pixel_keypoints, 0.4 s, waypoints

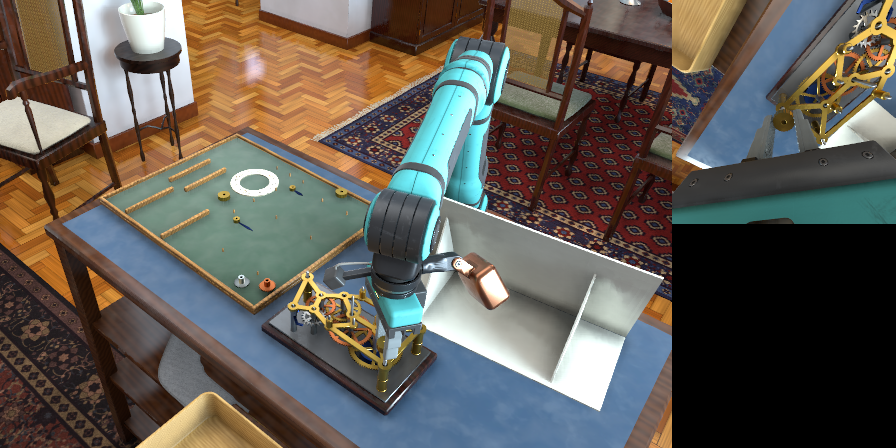R 77 179 900, -4 79 61, -25 -60 76, 27. Base. Camera 820, 3 -79 -61

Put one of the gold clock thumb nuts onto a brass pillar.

R558600507552693518547679495 B500500500
